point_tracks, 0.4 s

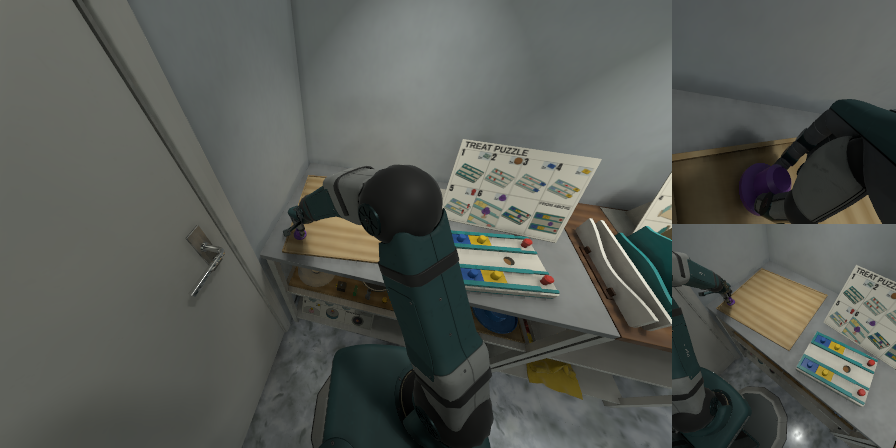R -134 22 820, 0 65 76, -52 -65 55, 14, tips 15 25 125, 15 65 126, 6 43 74. Base. Camera 678, 0 -65 -76
0: (293.7, 205.8, 0.729)
1: (300.3, 232.1, 0.810)
2: (296.3, 226.0, 0.829)
3: (0.015, 0.025, 0.125)
4: (0.015, 0.065, 0.126)
5: (0.006, 0.043, 0.074)
base: (0.000, 0.000, 0.000)

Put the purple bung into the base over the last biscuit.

0: (293.5, 205.1, 0.726)
1: (299.3, 230.3, 0.812)
2: (297.0, 226.6, 0.823)
3: (0.016, 0.035, 0.123)
4: (0.016, 0.057, 0.124)
5: (0.006, 0.043, 0.071)
